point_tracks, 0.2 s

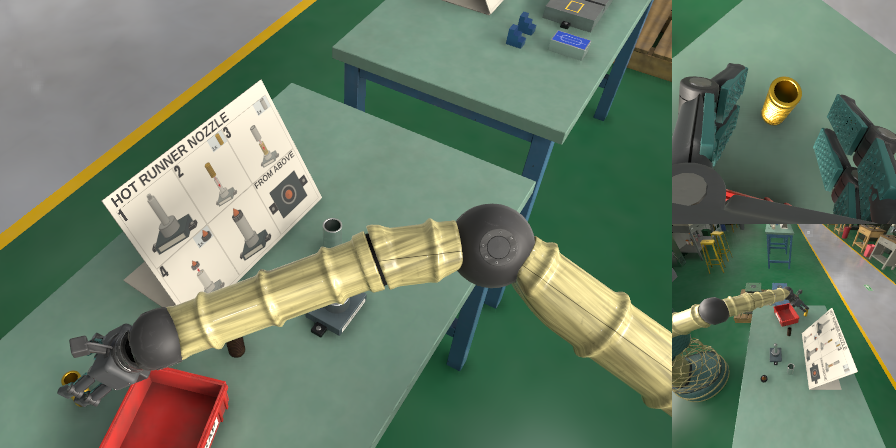R -410 246 1058, -70 36 62, 18 -75 64, 66. Camera 1067, 0 -66 -75
0: (121.7, 355.6, 0.984)
1: (74.0, 396.6, 1.031)
2: (96.2, 349.8, 1.085)

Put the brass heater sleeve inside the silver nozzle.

0: (118.1, 360.0, 0.997)
1: (71.1, 400.2, 1.043)
2: (93.2, 353.8, 1.098)
